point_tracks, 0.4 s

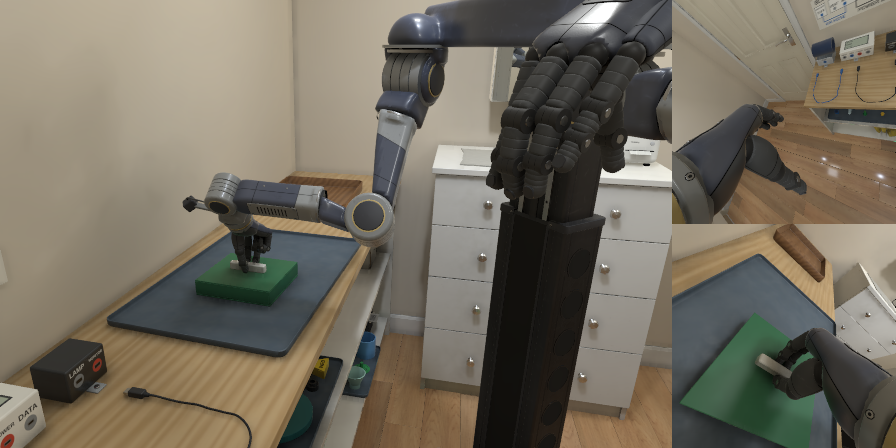R -208 96 1178, 0 94 34, 29 -33 90, 11, tips 15 31 124, 24 58 125, 6 58 125, -10 43 56, -22 42 51. L 168 -43 369, 0 94 34, 88 -16 44, 96, tips 15 12 123, 21 -106 124, 4 -106 125, -12 -107 122, -28 -104 102. Base. Camera 542, 0 -94 -33
0: (244.5, 215.6, 1.137)
1: (244.4, 266.1, 1.164)
2: (250.3, 260.8, 1.192)
3: (0.015, 0.031, 0.124)
4: (0.024, 0.058, 0.125)
5: (0.006, 0.058, 0.125)
6: (-0.010, 0.043, 0.056)
7: (-0.022, 0.042, 0.051)
10: (590.4, -13.5, 0.328)
11: (611.7, 157.0, 0.394)
12: (504.6, 173.2, 0.343)
13: (0.015, 0.012, 0.123)
14: (0.021, -0.106, 0.124)
15: (0.004, -0.106, 0.125)
16: (-0.012, -0.107, 0.122)
17: (-0.028, -0.104, 0.102)
base: (0.000, 0.000, 0.000)

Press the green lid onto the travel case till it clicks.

0: (245.2, 222.3, 1.142)
1: (246.2, 271.4, 1.174)
2: (250.0, 268.0, 1.192)
3: (0.016, 0.043, 0.121)
4: (0.023, 0.052, 0.123)
5: (0.006, 0.053, 0.123)
6: (-0.010, 0.044, 0.056)
7: (-0.021, 0.041, 0.052)
10: (591.2, -13.3, 0.328)
11: (612.5, 157.3, 0.394)
12: (505.4, 173.5, 0.343)
